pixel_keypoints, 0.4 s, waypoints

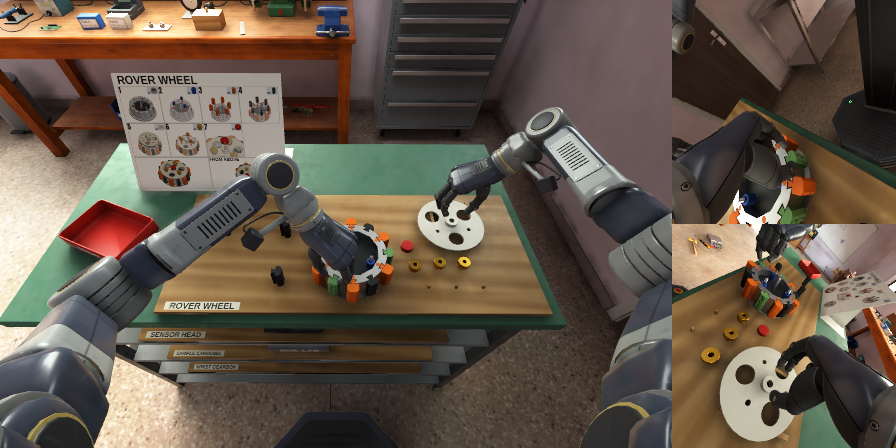R 286 -34 728, -1 61 79, -100 -1 -1, 38, tips 15 20 125, 24 73 125, 6 73 125, -10 40 66, -21 39 59. L -7 103 609, 0 62 79, -86 -40 31, 12, tips 15 -28 123, 15 -66 124, 6 -44 73, -10 -40 65, -21 -39 59. Base. Head 0 52. Camera 637, 0 -61 -79

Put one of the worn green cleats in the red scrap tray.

R638421499631477499607477499t500500500i500500500m500500500r500501499l500500499 L495534531490579525500587528t499498501i499503501m500500501r500500501l500500501 B500500500 E500500
